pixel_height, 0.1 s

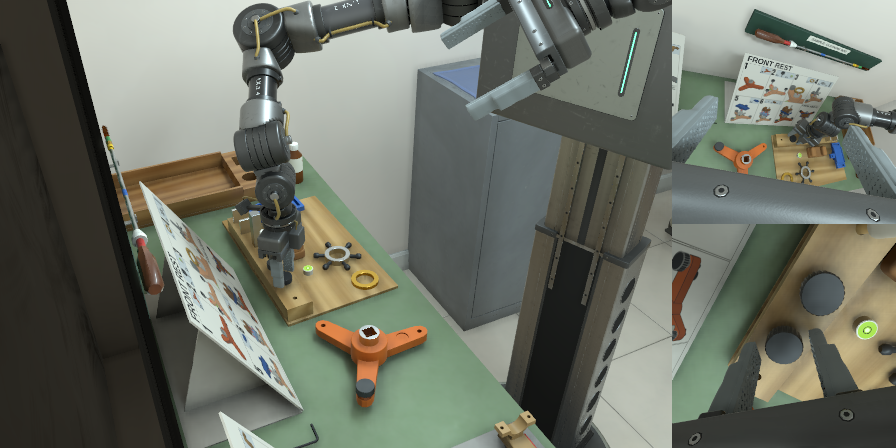R -120 777 978, 0 100 0, 31 0 95, 44. L 141 252 678, -82 56 10, -12 -34 93, 110. Base. Camera 843, -1 56 83, 100 2 0

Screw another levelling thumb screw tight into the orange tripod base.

R283276057500500500500 L465069590 B500500500
